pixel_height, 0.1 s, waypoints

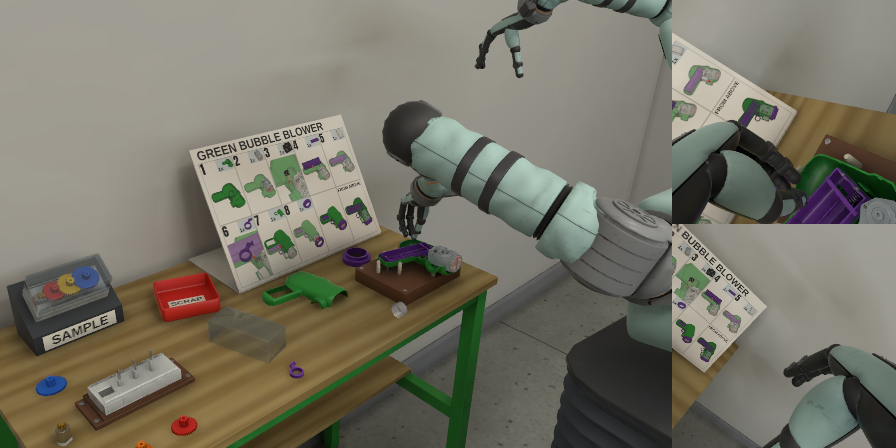R 324 244 1252, 0 100 0, -59 0 81, 81, tips 13 -10 103, 18 89 104, 3 90 105. L 171 581 1200, -3 100 -1, 44 1 -90, 5, tips 13 -30 104, 18 -48 105, 4 -49 105. Base. Camera 674, 1 43 91, 100 -2 0

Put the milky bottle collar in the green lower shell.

R498067430500500500500t500500500 L411224111500500500501t500500500i500500500m500500500 B500499500
